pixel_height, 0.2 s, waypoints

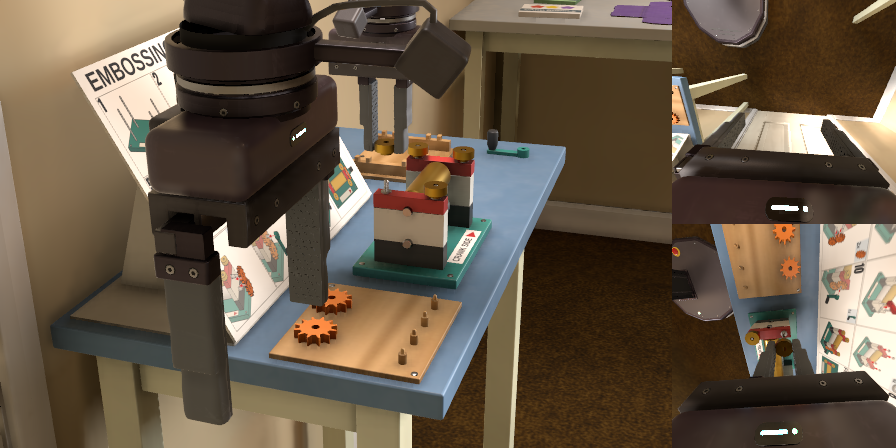R 46 329 1011, 0 100 0, -94 0 35, 23. L -43 242 434, 0 100 0, -35 0 -93, 110. Base. Camera 484, -1 39 92, 100 2 0

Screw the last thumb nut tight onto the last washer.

R385160131500501500492 L262331242500500500500 B500500500
